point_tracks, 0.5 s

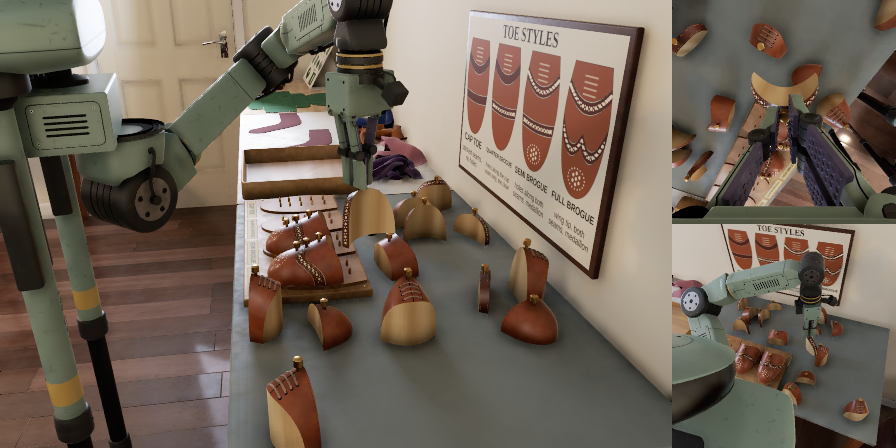R 36 -74 832, 2 92 39, -80 25 -55, 9. Base. Camera 1312, -1 -92 -39
0: (359.0, 90.2, 0.786)
1: (366.7, 170.9, 0.840)
2: (351.6, 174.8, 0.824)
base: (0.000, 0.000, 0.000)

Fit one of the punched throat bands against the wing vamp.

0: (334.9, 84.6, 0.889)
1: (336.3, 156.6, 0.945)
2: (335.1, 160.1, 0.926)
